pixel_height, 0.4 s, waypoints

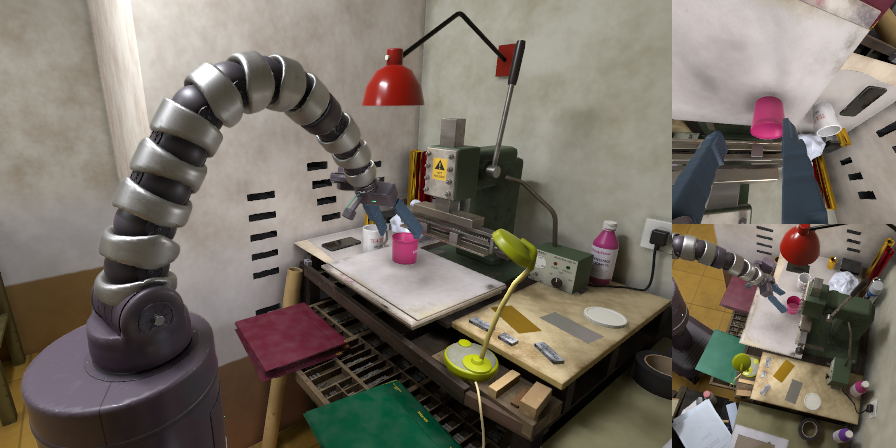R 142 360 1078, 34 80 49, -84 3 54, 96. Camera 594, 0 30 95, 100 1 0

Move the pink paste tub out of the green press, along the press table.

R390238187499499498500
